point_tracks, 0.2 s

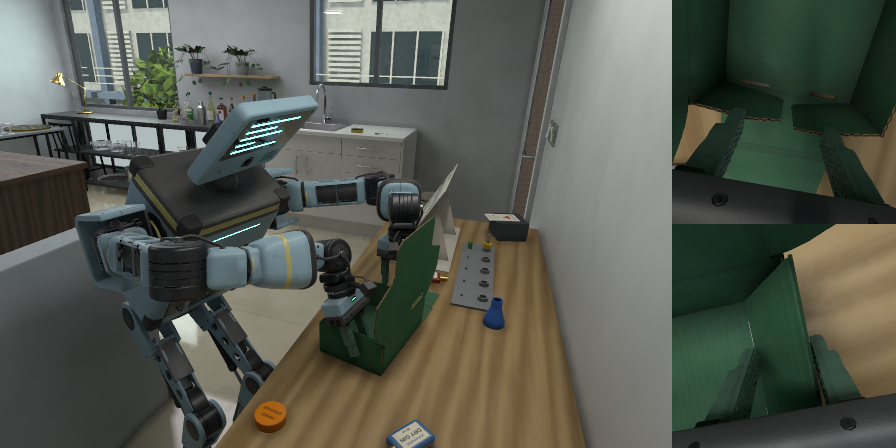R 52 263 916, 31 94 13, -52 28 -81, 45. L 161 155 1086, -1 94 34, -82 -20 53, 65. Base. Camera 614, 2 -94 -35
0: (341.7, 292.8, 0.901)
1: (365.7, 335.9, 0.943)
2: (351.6, 351.2, 0.890)
10: (400.3, 240.0, 1.045)
11: (382.7, 278.5, 1.109)
12: (412.5, 287.7, 1.064)
base: (0.000, 0.000, 0.000)

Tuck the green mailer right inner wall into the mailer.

0: (341.4, 294.4, 0.900)
1: (365.8, 337.4, 0.941)
2: (351.7, 352.9, 0.889)
10: (400.2, 243.7, 1.048)
11: (382.2, 281.5, 1.113)
12: (412.3, 291.2, 1.067)
